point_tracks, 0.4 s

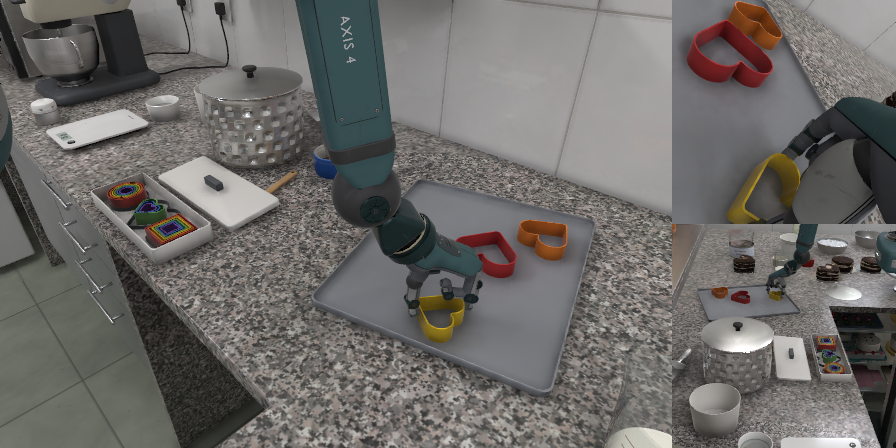R 148 112 667, 2 80 60, 99 -9 9, 41, tips 15 8 124, 15 83 125, 6 43 69. Base. Camera 498, -3 -83 -56
0: (452.4, 235.9, 0.595)
1: (420.2, 306.1, 0.664)
2: (462.6, 301.4, 0.670)
3: (0.015, 0.008, 0.124)
4: (0.015, 0.083, 0.125)
5: (0.006, 0.043, 0.069)
base: (0.000, 0.000, 0.000)

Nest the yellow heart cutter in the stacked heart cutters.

0: (451.4, 216.7, 0.592)
1: (426.7, 294.2, 0.653)
2: (458.0, 288.3, 0.661)
3: (0.015, 0.011, 0.125)
4: (0.015, 0.080, 0.125)
